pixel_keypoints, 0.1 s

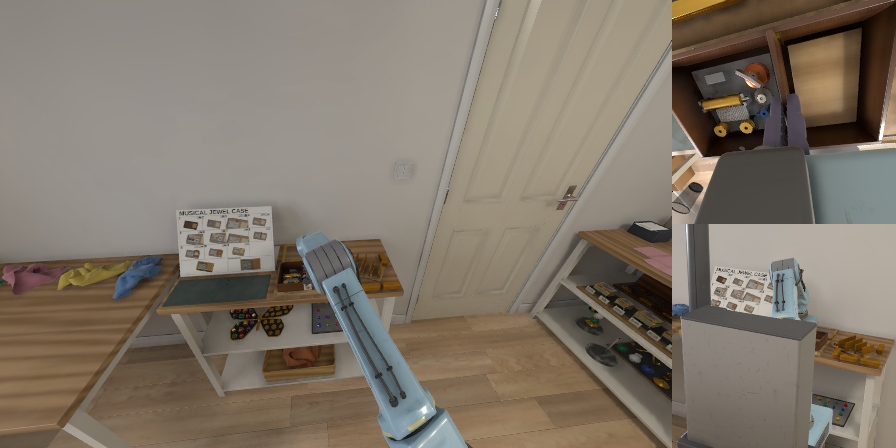R -103 190 966, -4 58 81, 99 -5 9, 4. Base. Camera 1536, 0 -85 -52

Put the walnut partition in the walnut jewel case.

R474547503475565503477565502 B500500500
